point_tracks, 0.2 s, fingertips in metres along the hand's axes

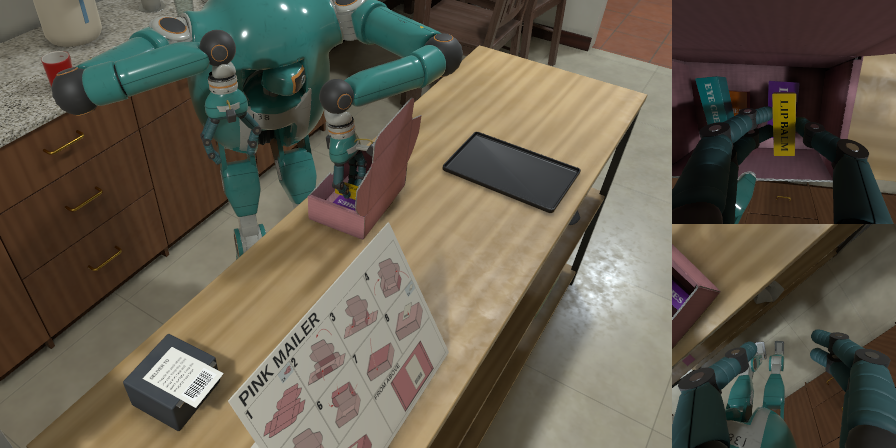R -228 -160 1394, 5 84 55, -94 22 -26, 60, tips 0 -39 146, 12 38 147, -12 38 147. L 34 -84 1452, 14 78 61, -50 59 -64, 19, tips 0 19 145, 12 -18 146, -12 -17 147. Base. Camera 995, 0 -74 -68
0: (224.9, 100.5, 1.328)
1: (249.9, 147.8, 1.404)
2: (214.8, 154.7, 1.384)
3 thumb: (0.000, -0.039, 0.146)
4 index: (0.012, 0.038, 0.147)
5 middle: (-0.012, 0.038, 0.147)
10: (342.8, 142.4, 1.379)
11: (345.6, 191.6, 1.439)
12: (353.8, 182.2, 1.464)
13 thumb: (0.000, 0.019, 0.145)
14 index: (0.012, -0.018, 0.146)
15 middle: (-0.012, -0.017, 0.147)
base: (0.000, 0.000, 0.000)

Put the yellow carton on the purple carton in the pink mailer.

0: (224.8, 100.3, 1.328)
1: (249.9, 147.7, 1.405)
2: (214.6, 154.5, 1.384)
3 thumb: (0.000, -0.039, 0.145)
10: (343.6, 151.8, 1.392)
11: (347.8, 198.4, 1.457)
12: (352.8, 192.6, 1.472)
13 thumb: (0.000, 0.011, 0.142)
14 index: (0.012, -0.013, 0.145)
15 middle: (-0.012, -0.008, 0.144)
